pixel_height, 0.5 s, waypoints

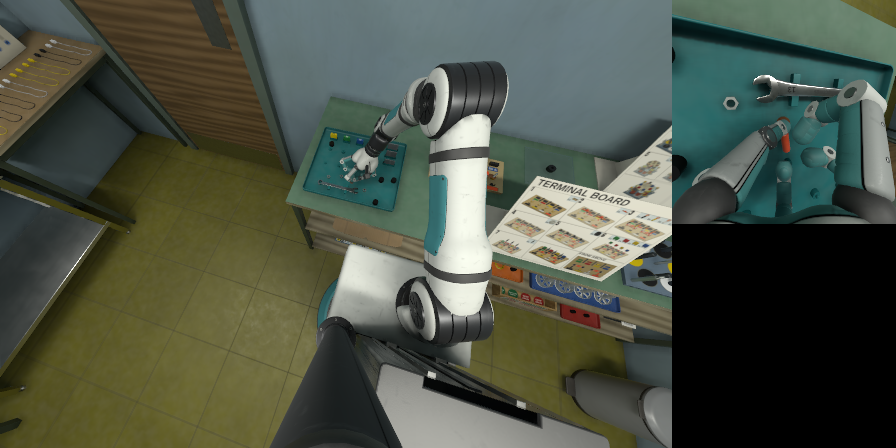R 71 796 506, -39 90 -19, -46 -1 89, 20, tips 0 0 147, 25 -8 108, 16 22 108, -16 22 108, -26 -8 108. Base. Camera 818, 0 93 36, 100 0 0

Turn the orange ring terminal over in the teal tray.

R352177031500500500502t500497502i500500500m500500500r500500500l500500500 B500500500
